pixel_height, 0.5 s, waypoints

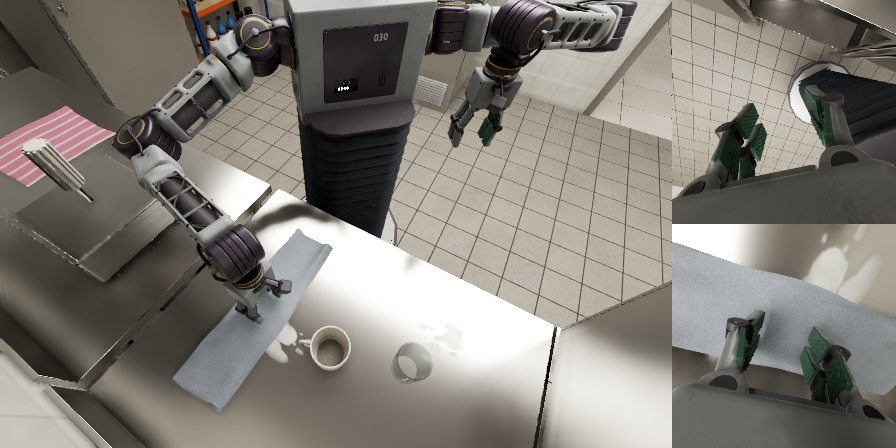R -160 671 244, 0 100 0, -50 0 -87, 59. L 323 455 572, 0 100 -1, -100 0 -6, 62. Camera 705, 1 82 57, 100 -2 0

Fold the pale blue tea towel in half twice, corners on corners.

R262303019 L469134250
